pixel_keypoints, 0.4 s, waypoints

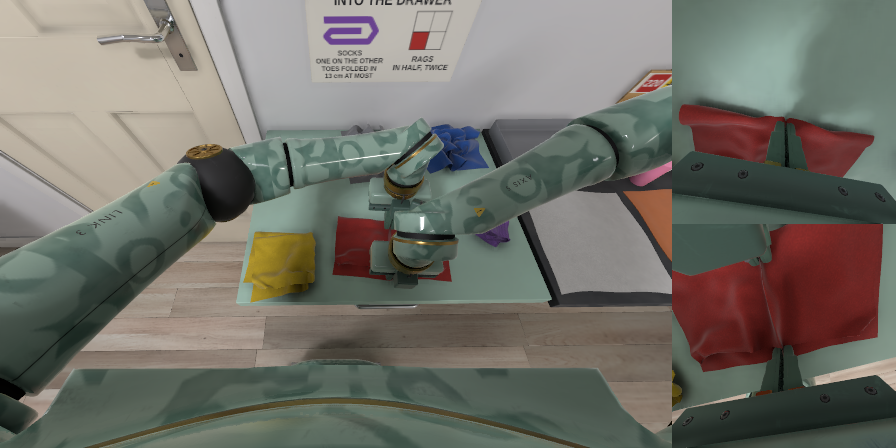R 115 101 514, 0 43 90, 100 5 -3, 3. L 122 -2 573, 1 56 83, 100 4 -4, 2. Base. Head 0 60. Camera 1271, 0 -50 -87

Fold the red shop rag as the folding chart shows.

R572543491552571492561572492 L563440490557495493549495492 B500500500 E500500
